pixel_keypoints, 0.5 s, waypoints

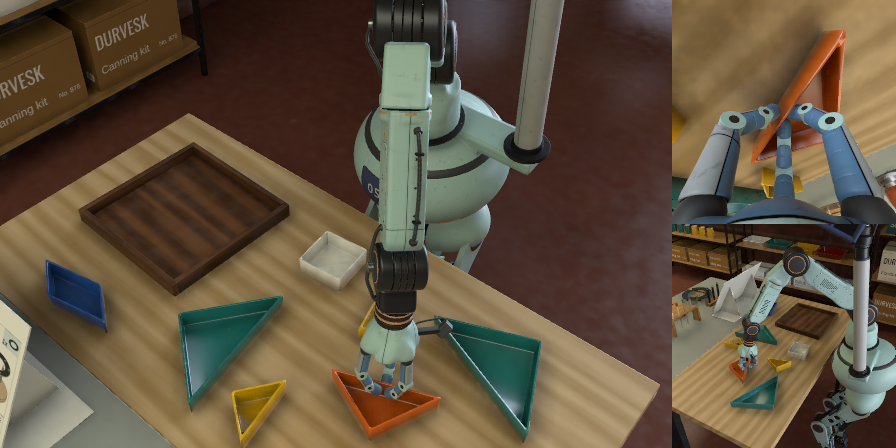R 80 269 1300, -5 82 57, -30 53 -79, 8, tips 0 -13 147, 10 6 147, -10 6 147. Base. Camera 1130, 1 -72 -70

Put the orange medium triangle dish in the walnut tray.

R554660502549733499546746504t500511494i485491491m515492491 B500500500
